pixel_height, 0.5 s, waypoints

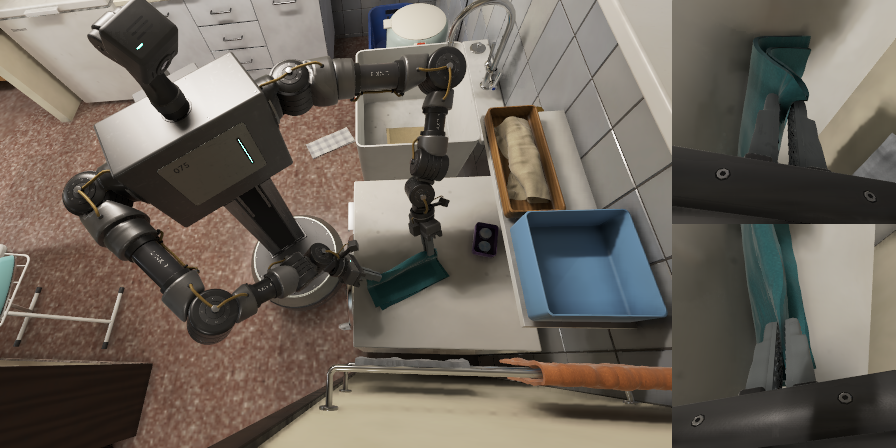R 10 956 234, 80 58 -11, 34 -60 -72, 5. L 177 957 313, 18 79 -58, 34 -61 -72, 9. Base. Camera 1042, -11 91 40, 99 12 0

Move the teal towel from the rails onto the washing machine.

R369267052504501504501 L420242051505500502499 B500500500
